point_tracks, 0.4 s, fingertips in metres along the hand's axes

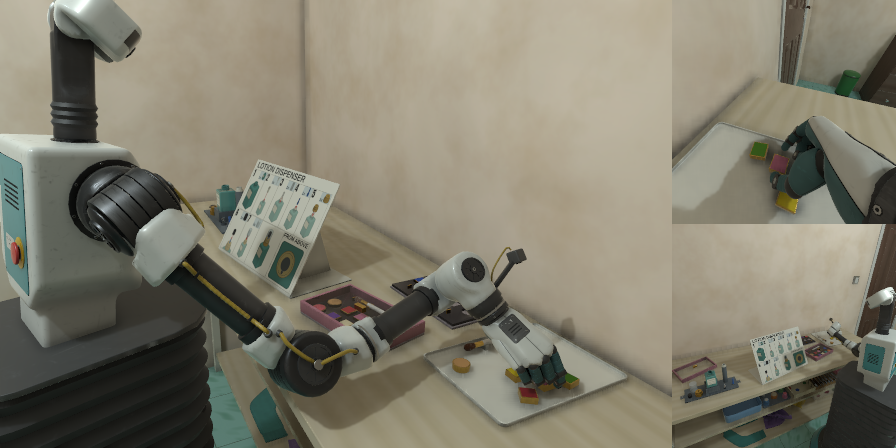R 363 259 855, 45 76 46, 41 28 -87, 22, tips 14 22 124, 15 73 125, 7 44 74, -10 40 66, -22 39 59. Base. Camera 534, 1 -95 -30
0: (524.8, 326.3, 0.800)
1: (534.7, 366.0, 0.873)
2: (553.5, 379.0, 0.837)
3 thumb: (0.014, 0.022, 0.124)
4 index: (0.015, 0.073, 0.125)
5 middle: (0.007, 0.044, 0.074)
6 ring: (-0.010, 0.040, 0.066)
7 little: (-0.022, 0.039, 0.059)
base: (0.000, 0.000, 0.000)

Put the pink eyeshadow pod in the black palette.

0: (523.7, 332.5, 0.803)
1: (533.7, 371.4, 0.876)
2: (552.3, 384.6, 0.840)
3 thumb: (0.014, 0.021, 0.124)
6 ring: (-0.010, 0.040, 0.065)
7 little: (-0.021, 0.039, 0.059)
